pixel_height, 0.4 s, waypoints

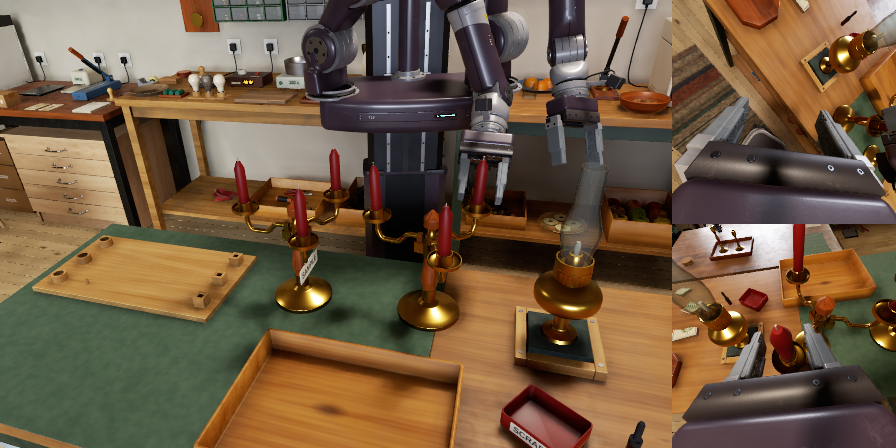R 239 403 803, -26 56 -79, -96 -5 28, 54. L 461 398 921, 1 83 -55, -90 -24 -38, 94. Base. Camera 633, -3 49 87, 100 5 0

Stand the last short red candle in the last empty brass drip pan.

R479190232500499500502 L576159235500500500500 B500500500
